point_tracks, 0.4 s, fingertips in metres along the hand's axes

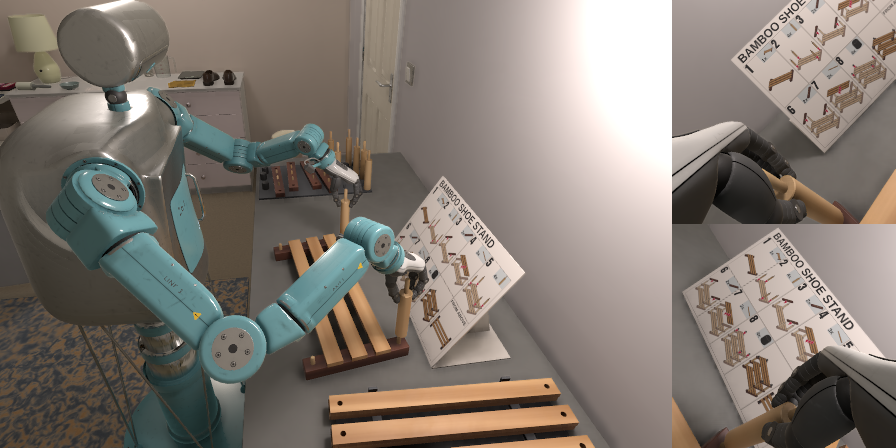R 145 151 838, 4 84 54, 85 -31 42, 17, tips 15 30 124, 21 60 124, 5 64 125. L 29 -64 1183, -1 85 52, -100 2 -5, 19, tips 14 -28 124, 21 -63 125, 4 -63 125. Base. Camera 767, 0 -83 -55
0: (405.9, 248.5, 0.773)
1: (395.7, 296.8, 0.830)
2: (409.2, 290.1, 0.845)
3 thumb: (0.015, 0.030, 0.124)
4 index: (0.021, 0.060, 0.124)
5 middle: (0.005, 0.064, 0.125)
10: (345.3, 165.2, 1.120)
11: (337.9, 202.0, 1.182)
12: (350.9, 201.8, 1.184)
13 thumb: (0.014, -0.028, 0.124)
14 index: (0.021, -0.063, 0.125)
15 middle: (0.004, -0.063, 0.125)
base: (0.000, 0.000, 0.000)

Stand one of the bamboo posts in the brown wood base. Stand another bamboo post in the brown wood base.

0: (403.7, 251.4, 0.775)
1: (396.4, 298.0, 0.835)
2: (404.4, 294.1, 0.844)
3 thumb: (0.015, 0.044, 0.120)
4 index: (0.020, 0.054, 0.122)
5 middle: (0.005, 0.057, 0.122)
10: (345.2, 166.0, 1.122)
11: (340.1, 202.7, 1.184)
12: (348.3, 202.6, 1.185)
13 thumb: (0.015, -0.044, 0.120)
14 index: (0.020, -0.053, 0.122)
15 middle: (0.004, -0.059, 0.123)
